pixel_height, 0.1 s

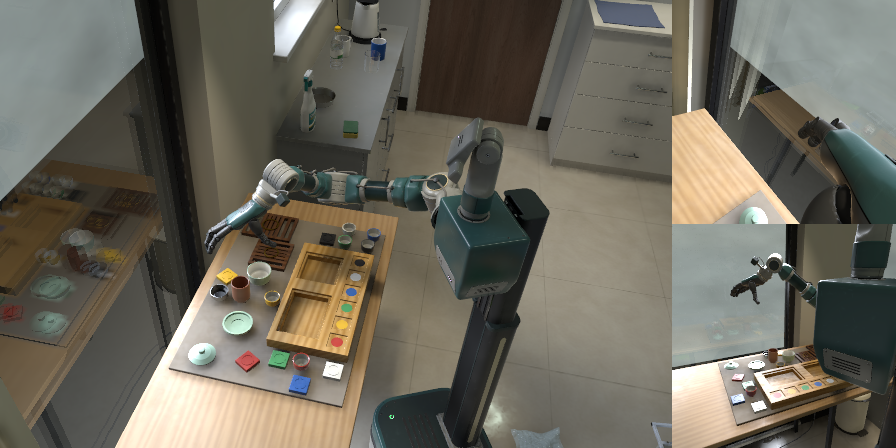R -201 1131 1176, -1 95 -33, -95 -11 -28, 96, tips 15 -36 106, 21 130 107, 4 130 108, -13 130 105, -31 125 83. Base. Camera 1538, 3 66 75, 100 -4 0

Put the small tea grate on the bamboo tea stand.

R233253364497508501500t500500501i500500501m500500500r500500500l500501500 B500500500
